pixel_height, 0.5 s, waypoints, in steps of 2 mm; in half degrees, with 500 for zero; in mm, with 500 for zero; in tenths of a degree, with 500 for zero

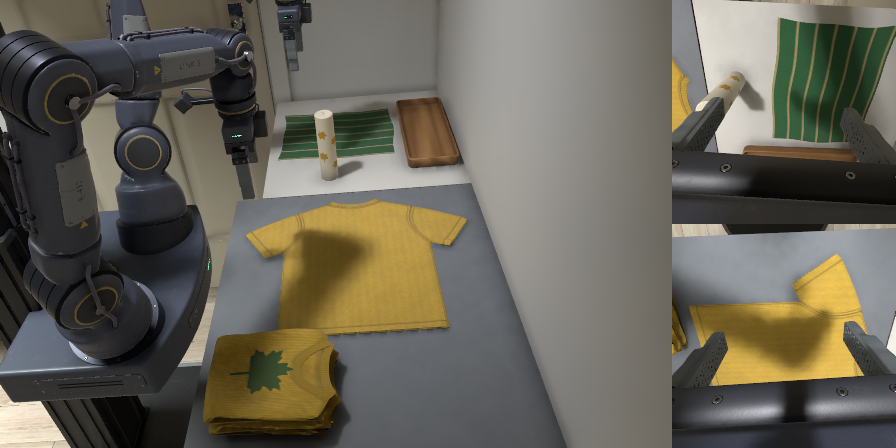R -199 539 869, 0 100 0, -6 0 100, 110. L -132 490 1293, 0 100 0, 3 0 100, 110. Base. Camera 1538, -5 61 79, 100 8 0

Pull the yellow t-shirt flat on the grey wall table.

R254191493500474499442 L286069521500526500448 B500500500
